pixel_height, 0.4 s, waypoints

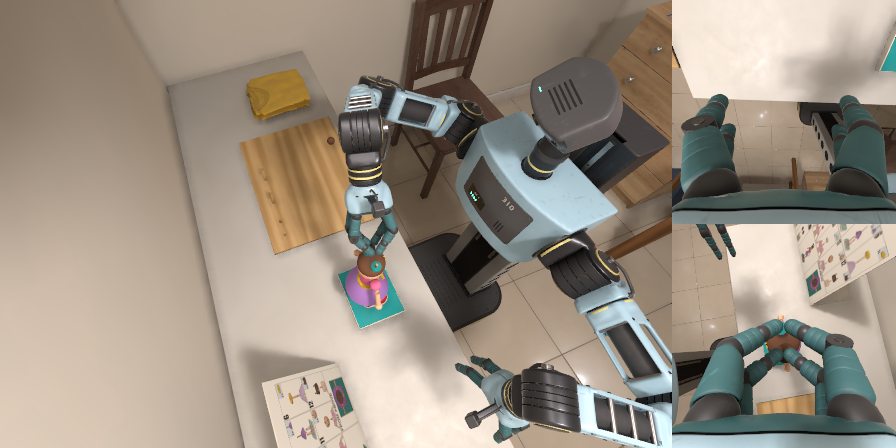R 60 588 257, 12 82 -57, -98 1 -20, 0, tips 19 -8 130, 19 8 130, -19 7 130, -19 -9 130. L 284 735 -8, 0 100 0, -39 0 92, 112, tips 19 66 131, 19 -66 131, -19 -66 131, -19 66 131. Base. Camera 945, -2 89 46, 100 2 0

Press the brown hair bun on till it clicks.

R371245350500500500504t500499501i500502501m500502502r500498501 L486396211500500500500 B500500500
